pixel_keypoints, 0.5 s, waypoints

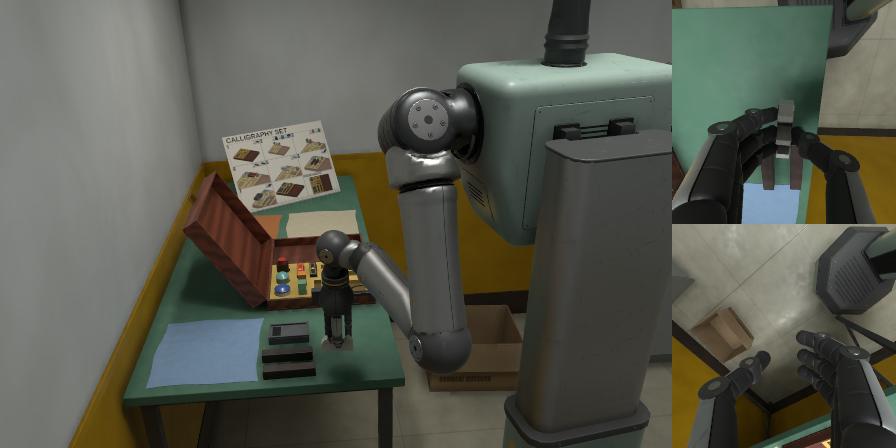R 533 30 1538, 4 91 42, -46 39 -80, 30, tips 0 -25 145, 23 23 147, 0 23 146, -23 23 146. L 5 257 1284, 4 88 47, -1 47 -88, 11, tips 0 15 145, 23 -14 146, 0 -14 147, -23 -14 146. Base. Camera 858, -4 -90 -42

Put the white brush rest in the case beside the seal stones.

R698454500695510498691520503t500500500i500500499m500500500r500499499 L498562566499627569503620558t500487495i500507497m500508497r500507497 B500500500
